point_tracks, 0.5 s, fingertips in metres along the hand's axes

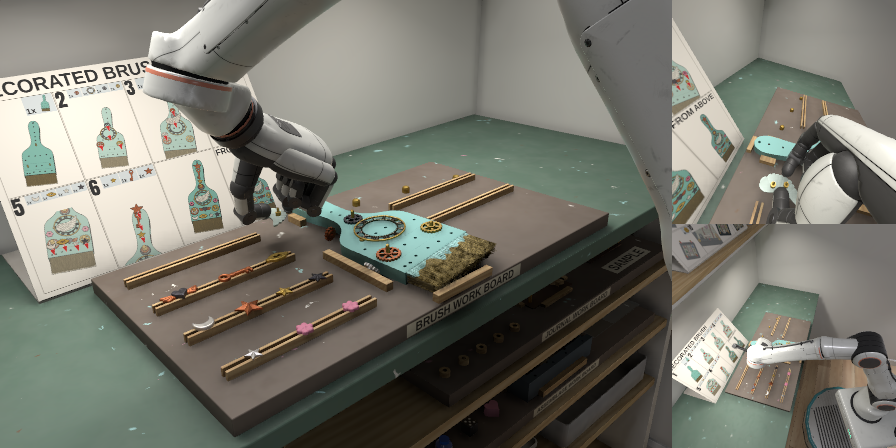R -82 -12 871, -14 74 65, 84 -26 47, 9, tips 24 45 155, 25 86 157, 9 64 89, -14 60 80, -31 60 72. Base. Camera 1205, -4 -91 -41
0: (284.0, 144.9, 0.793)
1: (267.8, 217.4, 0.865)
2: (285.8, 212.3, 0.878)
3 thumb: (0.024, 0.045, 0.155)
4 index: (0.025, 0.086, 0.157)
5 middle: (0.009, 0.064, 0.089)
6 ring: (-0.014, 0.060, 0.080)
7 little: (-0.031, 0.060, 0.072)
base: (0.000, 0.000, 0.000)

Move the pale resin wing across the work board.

0: (283.2, 133.4, 0.787)
1: (269.8, 206.6, 0.861)
2: (282.5, 203.1, 0.870)
3 thumb: (0.025, 0.053, 0.152)
4 index: (0.026, 0.078, 0.154)
6 ring: (-0.014, 0.061, 0.079)
